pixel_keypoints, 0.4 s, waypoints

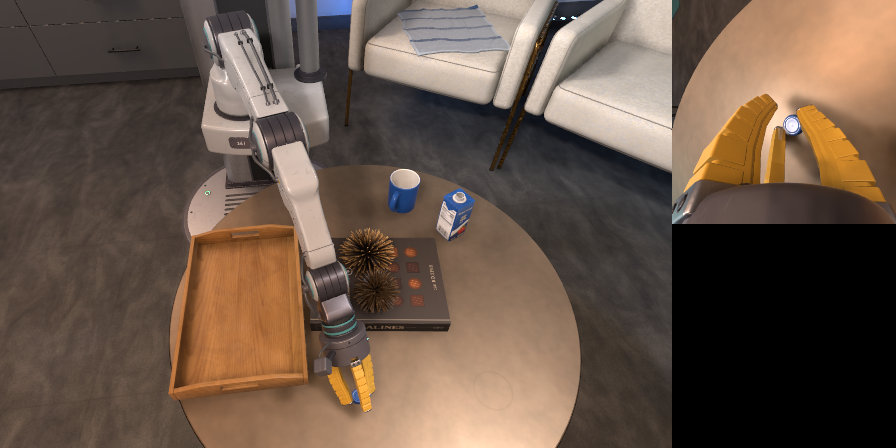R 47 333 783, 26 95 18, -94 21 25, 29. Camera 1258, -1 -66 -75

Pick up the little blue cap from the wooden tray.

R508669483529755488517757480
